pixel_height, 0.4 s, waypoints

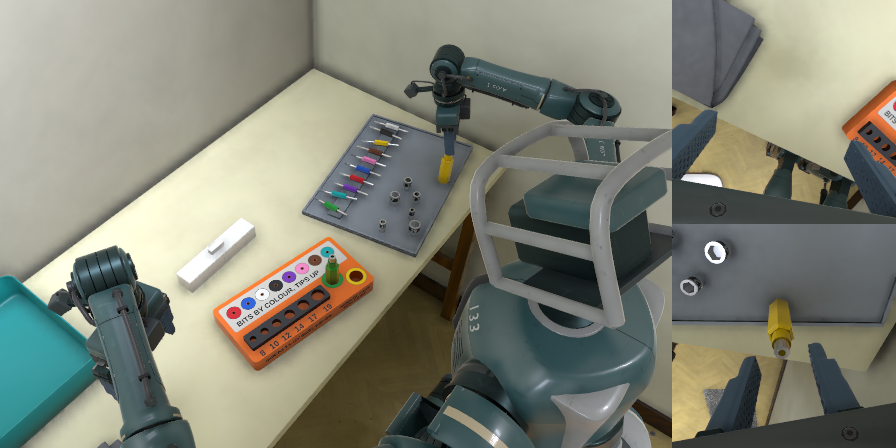R 268 930 1055, 17 98 -4, 20 0 98, 42. L -276 809 437, 0 100 0, 37 0 93, 110. Base. Camera 1060, 0 76 66, 100 -1 0

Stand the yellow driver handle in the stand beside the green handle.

R446159075500500500500 L144359251 B500500500
